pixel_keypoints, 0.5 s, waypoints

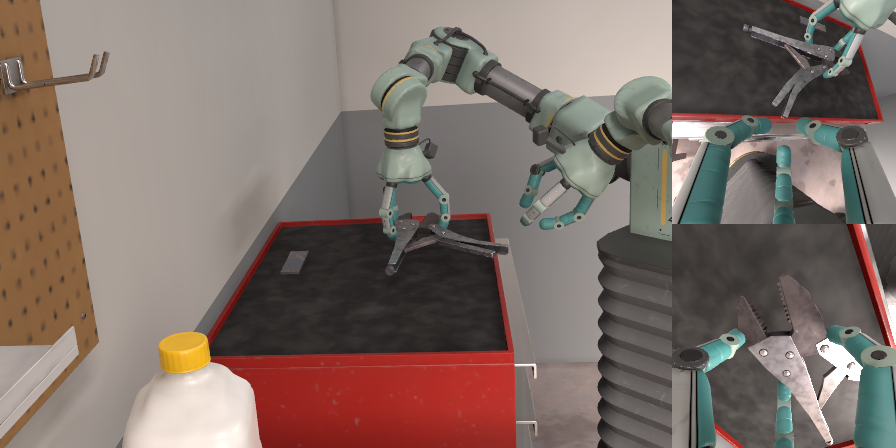R 127 3 1531, 9 93 34, 38 29 -88, 88, tips 0 -56 148, 53 28 146, -35 21 147. L 313 -16 1352, -54 61 58, -30 -78 55, 33, tips 0 25 146, 22 -12 146, -21 -12 146. Camera 1499, -8 -95 -29

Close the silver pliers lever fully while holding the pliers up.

R570405490563492485587513493t502513500i457472488m522508495 L747423506685475506701518504t500500501i500500500m500500500
